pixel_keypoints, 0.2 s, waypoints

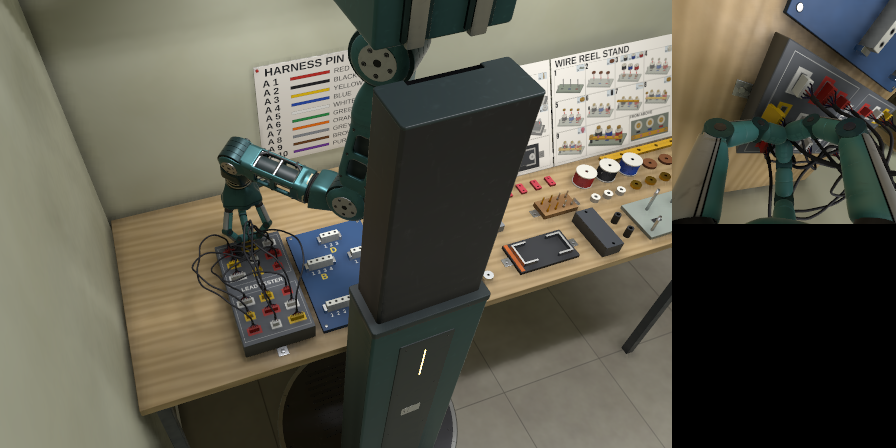R -208 36 1398, 9 90 44, 28 40 -87, 1, tips 0 -6 135, 9 5 137, -9 5 137. Base. Camera 1924, 2 -67 -75

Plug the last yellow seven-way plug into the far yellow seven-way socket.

R404451499412518497413523501t500504497i489494492m510494492 B500500500
